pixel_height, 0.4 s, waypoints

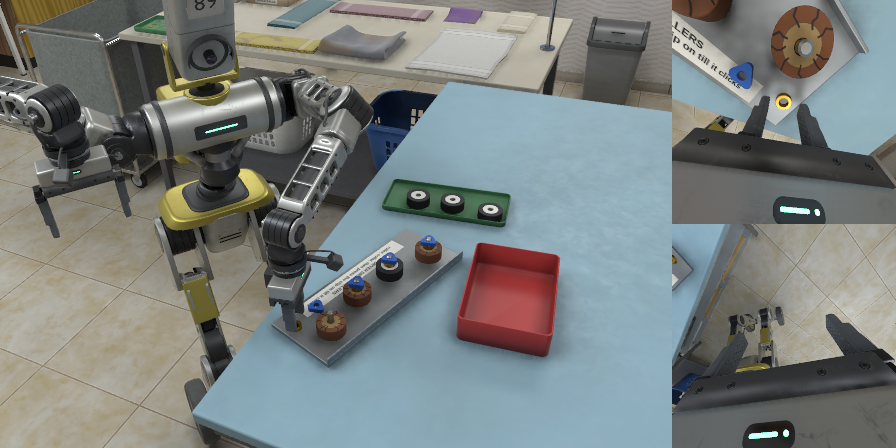R -452 610 885, 0 100 0, -89 0 -45, 110. L -119 847 874, 0 100 0, -25 0 -97, 40. Base. Camera 891, -3 59 81, 100 5 0

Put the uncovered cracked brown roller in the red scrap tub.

R090218282 L315300093494500480534 B500500500
